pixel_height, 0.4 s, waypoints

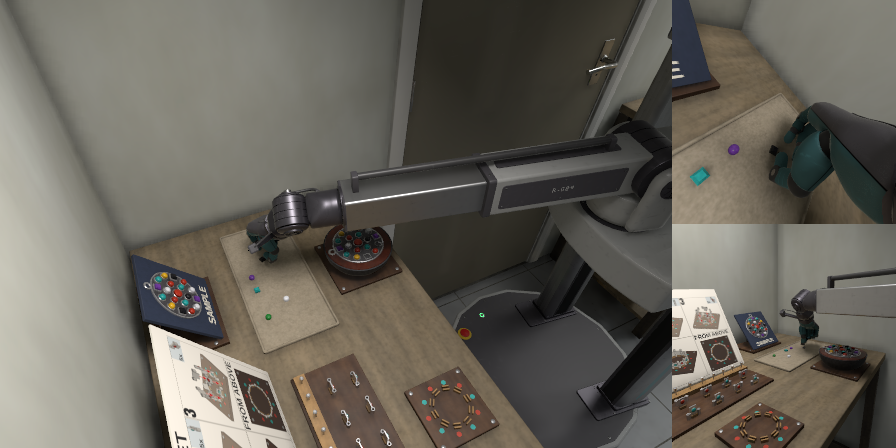R -173 804 730, 0 100 0, -65 0 76, 3, tips 18 32 104, 18 64 104, 6 36 86, -9 31 78, -18 32 70. Base. Camera 828, 0 69 72, 100 0 0

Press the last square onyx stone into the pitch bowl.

R263256014500498501499t500501500i500500500m500500500r500500499l500500500 B500500500
